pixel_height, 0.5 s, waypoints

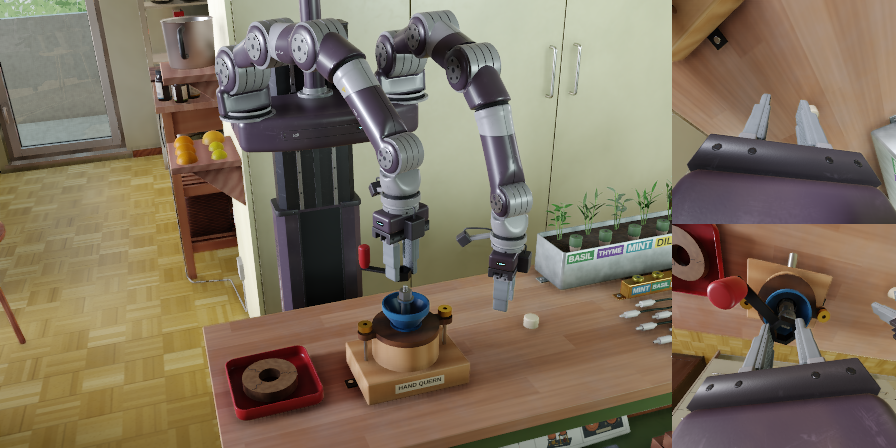R 92 576 1062, 0 100 0, 80 0 60, 32. L 311 714 1167, -1 100 2, 46 -1 89, 38. Base. Camera 807, -2 41 91, 100 5 0

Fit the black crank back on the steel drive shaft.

R404280209500496500490 L531307045499460499504 B500500500
